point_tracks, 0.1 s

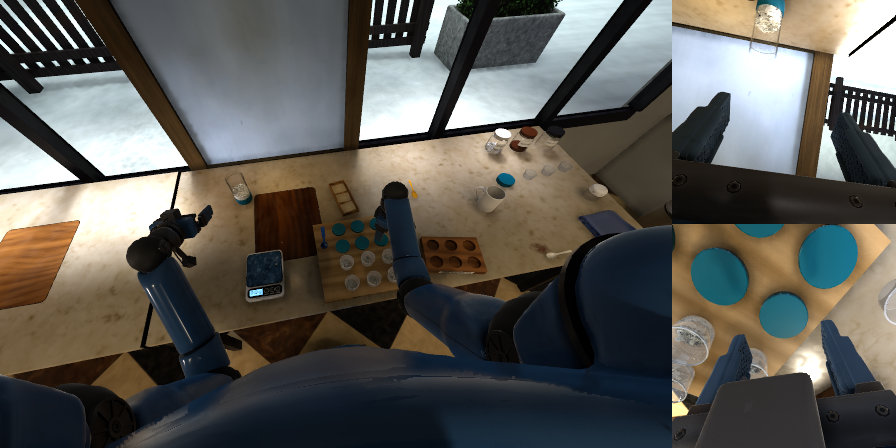R 183 27 940, 1 54 84, 57 -69 44, 67. L -422 -30 710, -15 -42 90, -98 16 -10, 94. Base. Head -10 57. Camera 894, 0 -54 -84
0: (388.1, 212.0, 0.838)
1: (377.0, 238.2, 0.920)
2: (387.9, 222.2, 0.959)
10: (171.1, 231.1, 0.602)
11: (169.0, 215.7, 0.704)
12: (209.8, 209.7, 0.715)
base: (0.000, 0.000, 0.000)
head: (-0.181, 1.001)

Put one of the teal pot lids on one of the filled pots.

0: (387.7, 213.4, 0.844)
1: (376.7, 239.3, 0.926)
2: (387.6, 223.4, 0.964)
10: (171.0, 231.2, 0.602)
11: (168.9, 215.7, 0.704)
12: (209.8, 209.7, 0.715)
head: (-0.181, 1.000)
